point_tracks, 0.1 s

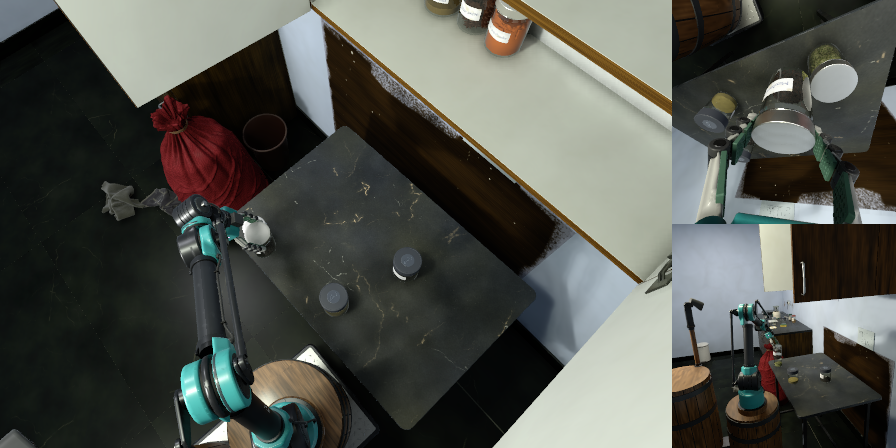R -235 34 1355, 52 25 82, -17 -91 39, 75. Camera 1460, -7 -38 -92
0: (229.2, 224.5, 1.257)
1: (259.2, 248.7, 1.337)
2: (255.9, 220.1, 1.373)

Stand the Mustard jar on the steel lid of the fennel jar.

0: (227.8, 223.2, 1.240)
1: (257.6, 241.7, 1.327)
2: (255.5, 224.5, 1.349)
